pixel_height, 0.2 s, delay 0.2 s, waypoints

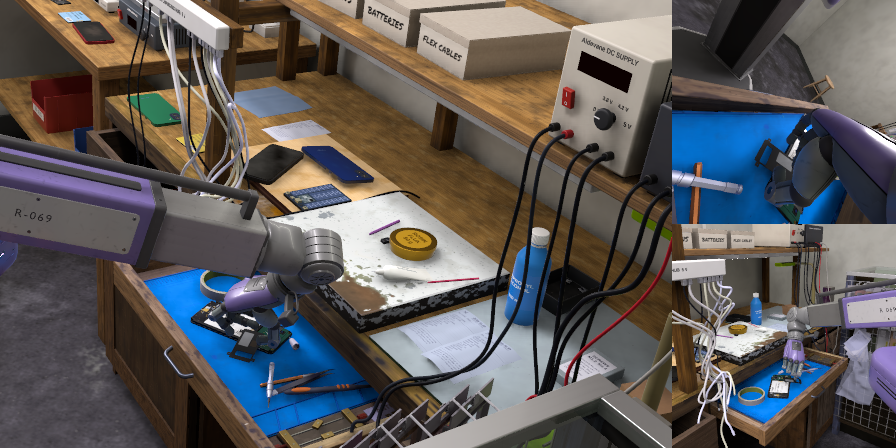R -52 911 1252, 5 98 18, -95 -1 30, 19, tips 17 22 105, 17 74 106, 7 36 87, -9 31 78, -18 32 70. Camera 934, 5 48 88, 99 -10 0

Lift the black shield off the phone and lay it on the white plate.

R245343015500499500501t500501500i500500500m499501499r500500499l501500501
